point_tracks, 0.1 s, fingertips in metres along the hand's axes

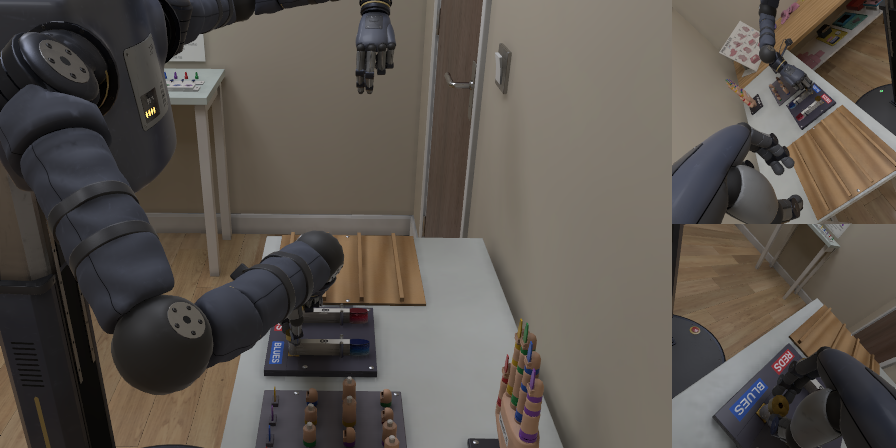R -69 174 1098, -1 89 46, -26 -44 86, 17, tips 14 30 124, 23 63 126, 7 62 125, -10 43 56, -22 42 51. L 60 -283 1370, -1 89 45, 6 -45 89, 30, tips 15 -24 124, 24 -69 125, 7 -69 125, -10 -40 66, -21 -39 60. Camera 699, 0 -89 -45
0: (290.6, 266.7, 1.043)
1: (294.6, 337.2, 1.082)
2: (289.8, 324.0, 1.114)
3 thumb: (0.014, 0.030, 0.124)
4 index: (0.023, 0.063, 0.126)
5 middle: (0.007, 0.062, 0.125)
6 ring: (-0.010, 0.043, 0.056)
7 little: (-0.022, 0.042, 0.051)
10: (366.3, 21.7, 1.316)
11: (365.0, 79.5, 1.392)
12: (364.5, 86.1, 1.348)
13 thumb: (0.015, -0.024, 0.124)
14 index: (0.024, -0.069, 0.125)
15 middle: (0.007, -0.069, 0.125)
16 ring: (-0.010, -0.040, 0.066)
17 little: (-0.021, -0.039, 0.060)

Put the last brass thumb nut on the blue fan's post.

0: (291.0, 267.8, 1.044)
1: (293.9, 335.5, 1.089)
2: (291.0, 327.7, 1.108)
3 thumb: (0.015, 0.041, 0.121)
4 index: (0.022, 0.055, 0.123)
5 middle: (0.007, 0.058, 0.124)
6 ring: (-0.010, 0.042, 0.056)
7 little: (-0.021, 0.042, 0.051)
10: (366.4, 21.8, 1.316)
11: (365.0, 79.6, 1.392)
12: (364.6, 86.2, 1.348)
16 ring: (-0.010, -0.041, 0.066)
